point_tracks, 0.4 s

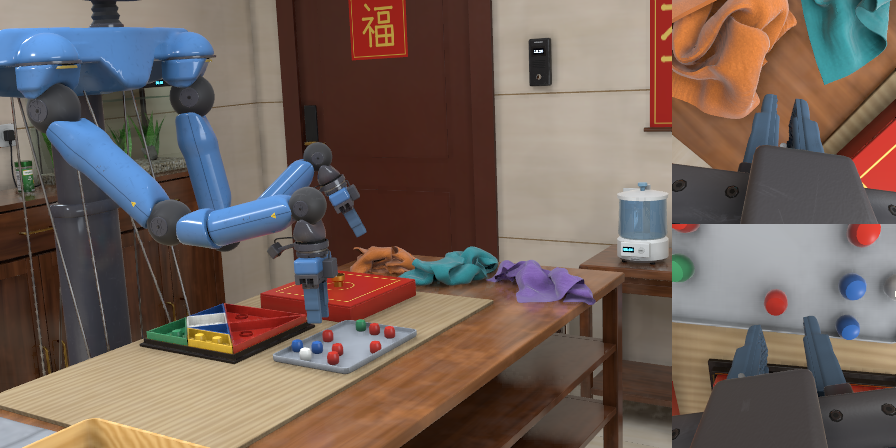R -36 183 1803, 9 98 17, -30 19 -93, 34. L 62 16 2352, 49 86 16, -2 20 -98, 13. Base. Camera 1386, -6 -98 -18
0: (311.5, 255.5, 1.783)
1: (321.2, 309.6, 1.828)
2: (312.7, 317.0, 1.778)
10: (336.3, 190.0, 2.332)
11: (358.6, 230.5, 2.335)
12: (358.5, 227.9, 2.368)
base: (0.000, 0.000, 0.000)

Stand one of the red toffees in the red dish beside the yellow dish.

0: (321.5, 256.0, 1.783)
1: (330.0, 310.2, 1.828)
2: (320.4, 317.5, 1.779)
10: (336.2, 189.9, 2.332)
11: (358.5, 230.3, 2.335)
12: (358.4, 227.8, 2.368)
